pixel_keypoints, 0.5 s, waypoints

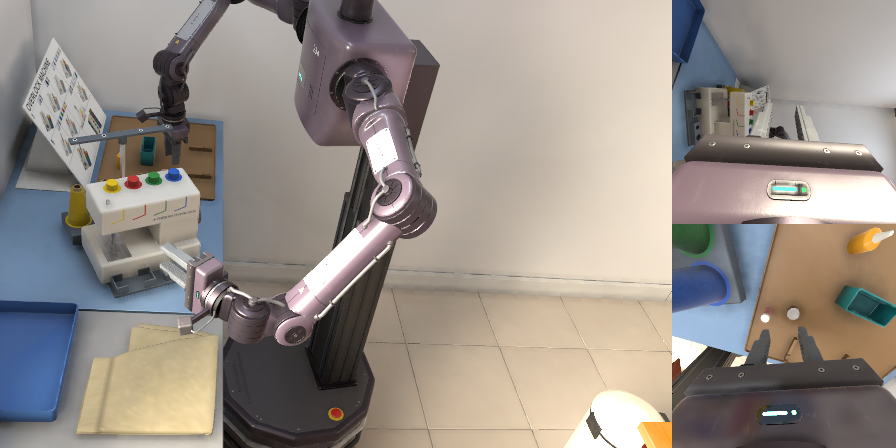R -474 -197 2040, -16 77 62, -54 -60 60, 40. L -311 63 1312, -77 -50 41, 18 -78 -60, 32. Base. Camera 1282, 18 -77 -61

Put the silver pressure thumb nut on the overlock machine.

R334352515337413515327397514 L377600500 B500500500
